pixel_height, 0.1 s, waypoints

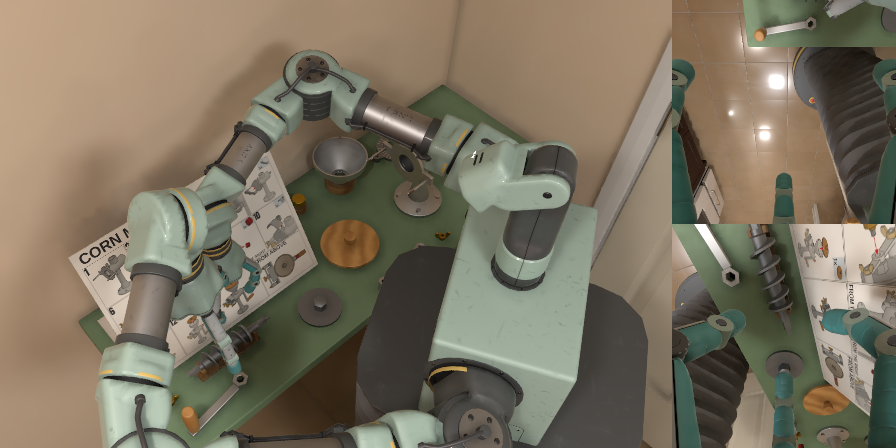R -194 1052 662, 0 100 1, 8 -1 100, 70, tips 0 -43 147, 37 22 147, -37 22 147. L -193 872 497, 0 100 0, 31 0 95, 142, tips 0 82 147, 71 -41 147, -71 -41 147. Base. Camera 1227, 0 79 62, 100 0 0

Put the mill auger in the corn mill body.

R219302159500476500501t500500500i500500500m500500500 L198325355 B500500500
